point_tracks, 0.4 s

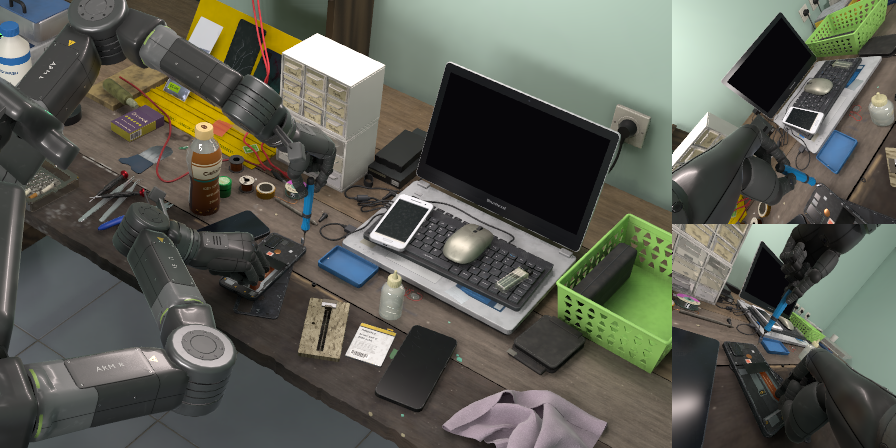R -139 90 1849, 34 64 69, 93 -35 -13, 0, tips 21 44 80, 17 48 125, 6 44 75, -10 40 66, -22 39 60. L -42 -60 1846, -7 73 68, -84 32 -43, 3, tips 16 -34 124, 16 -58 125, 7 -45 62, -10 -43 56, -22 -42 51. Camera 1264, 7 -77 -63
0: (221.5, 231.4, 1.766)
1: (245.4, 279.4, 1.850)
2: (256.5, 275.3, 1.848)
3: (0.021, 0.044, 0.080)
4: (0.017, 0.048, 0.125)
5: (0.006, 0.044, 0.075)
6: (-0.010, 0.040, 0.066)
7: (-0.022, 0.039, 0.060)
10: (313.1, 129.2, 1.764)
11: (303.3, 188.9, 1.841)
12: (315.2, 184.6, 1.851)
13: (0.016, -0.034, 0.124)
14: (0.016, -0.058, 0.125)
15: (0.007, -0.045, 0.062)
16: (-0.010, -0.043, 0.056)
17: (-0.022, -0.042, 0.051)

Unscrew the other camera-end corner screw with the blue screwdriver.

0: (221.7, 231.4, 1.766)
1: (245.6, 279.5, 1.850)
2: (256.7, 275.3, 1.848)
10: (310.1, 129.2, 1.763)
11: (303.8, 187.0, 1.844)
12: (315.7, 188.8, 1.841)
13: (0.016, -0.047, 0.120)
14: (0.018, -0.045, 0.121)
15: (0.006, -0.045, 0.063)
16: (-0.011, -0.044, 0.055)
